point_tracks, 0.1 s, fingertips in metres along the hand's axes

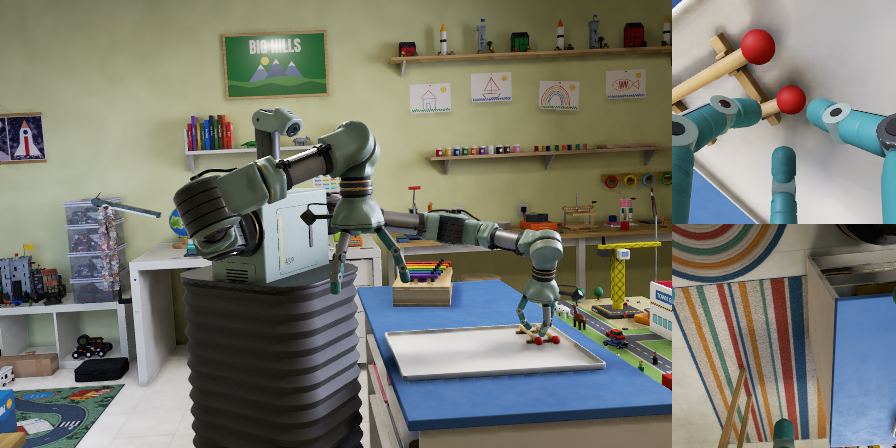R 44 98 1146, 5 99 11, 54 -12 83, 142, tips 0 -82 147, 71 41 147, -71 41 147. L 553 282 1715, 3 94 35, 5 35 -94, 35, tips 0 26 146, 22 -13 147, -21 -13 146. Base. Camera 557, -5 -99 -11
0: (356.1, 211.2, 1.132)
1: (334.9, 285.6, 1.078)
2: (380.1, 268.6, 1.213)
3 thumb: (0.000, -0.082, 0.147)
4 index: (0.071, 0.041, 0.147)
5 middle: (-0.071, 0.041, 0.147)
10: (541.0, 286.5, 1.674)
11: (541.0, 331.2, 1.690)
12: (533.9, 321.2, 1.741)
13 thumb: (0.000, 0.026, 0.146)
14 index: (0.022, -0.013, 0.147)
15 middle: (-0.021, -0.013, 0.146)
base: (0.000, 0.000, 0.000)

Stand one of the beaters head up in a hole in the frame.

0: (356.1, 211.3, 1.132)
1: (334.9, 285.7, 1.078)
2: (380.1, 268.7, 1.213)
10: (540.4, 289.7, 1.675)
11: (540.4, 334.3, 1.691)
12: (533.3, 324.2, 1.742)
